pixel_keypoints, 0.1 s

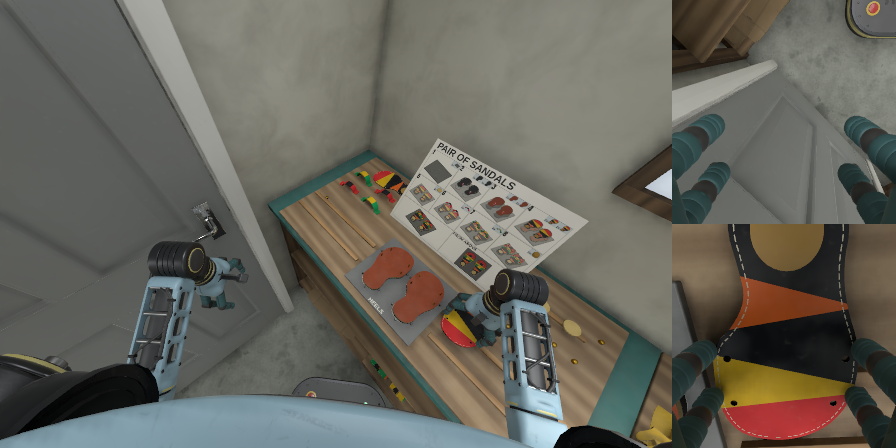R 355 267 651, -5 63 77, 59 64 -48, 86, tips 18 -51 131, 19 51 131, -19 51 131, -19 -51 131. L -280 163 633, 2 45 89, -11 89 -44, 76, tips 18 47 131, 19 -46 131, -19 -46 131, -19 47 131. Base. Head 6 53. Camera 1566, 0 -60 -80

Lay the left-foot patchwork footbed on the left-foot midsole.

R653622503614625499644669507t500505500i500494500m500494500r500505500 L371573500388621497400562503t500500500i500500500m500500500r500500500 B500500500
